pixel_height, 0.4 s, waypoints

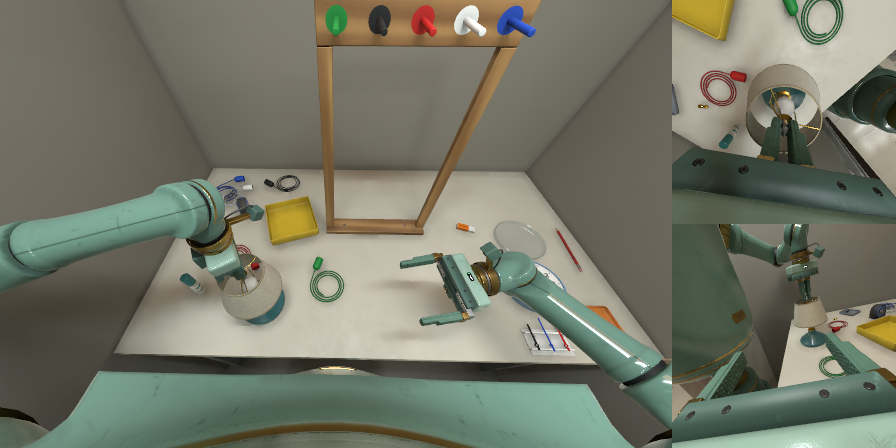R 163 449 170, -99 8 -14, -14 3 99, 110. L -216 457 218, 0 100 -1, 49 -1 -87, 11. Base. Camera 669, 0 80 61, 100 0 0

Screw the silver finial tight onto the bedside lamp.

R415289220 L238270212500500500515
